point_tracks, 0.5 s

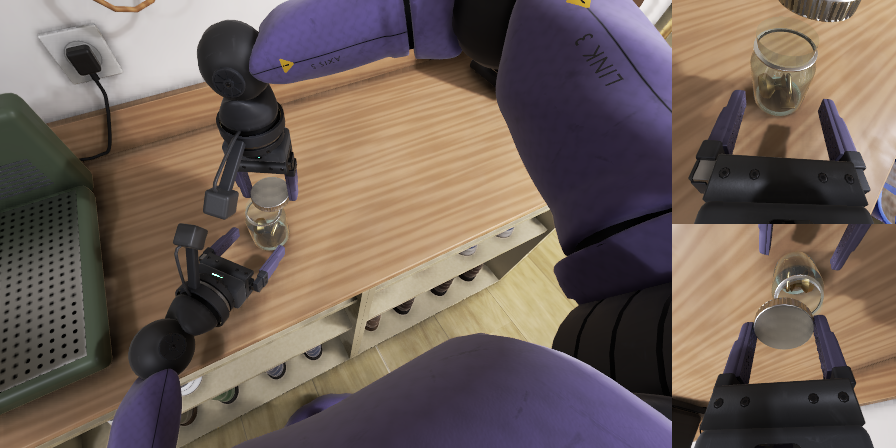R -90 -47 438, 0 54 84, -100 -7 4, 52. L -120 31 480, 38 -59 71, 92 33 -22, 68. Camera 461, 0 -54 -84
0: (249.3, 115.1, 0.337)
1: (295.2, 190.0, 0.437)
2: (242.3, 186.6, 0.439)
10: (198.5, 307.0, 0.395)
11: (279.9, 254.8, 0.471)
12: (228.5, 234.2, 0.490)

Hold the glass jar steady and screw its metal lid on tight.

0: (237.1, 123.9, 0.343)
1: (282.0, 190.3, 0.447)
2: (236.2, 198.6, 0.440)
10: (198.4, 307.0, 0.395)
11: (279.9, 254.8, 0.471)
12: (228.5, 234.1, 0.490)
